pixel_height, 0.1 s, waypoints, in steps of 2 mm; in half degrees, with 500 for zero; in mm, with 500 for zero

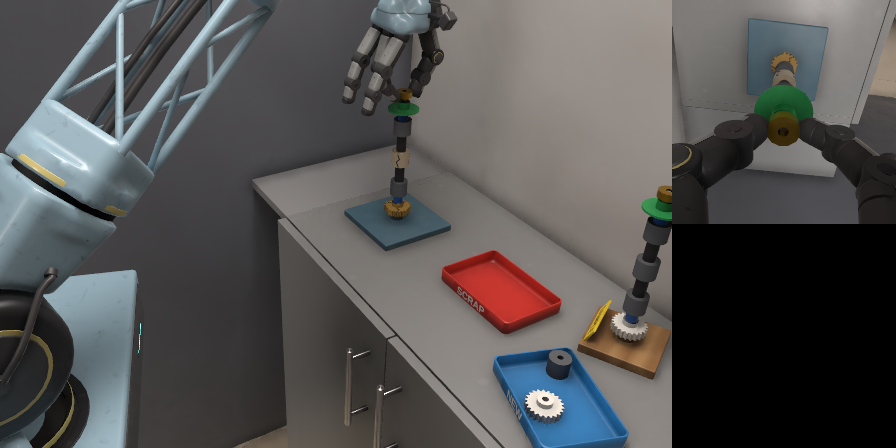R 122 435 1147, 0 100 1, -84 1 -55, 22, tips 0 -24 176, 30 97 176, 0 21 178, -30 95 176. Camera 1514, 0 53 85, 100 -1 0

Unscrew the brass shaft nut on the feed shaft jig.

R403086540500503500486t500501499i500500500m500499499r500501500
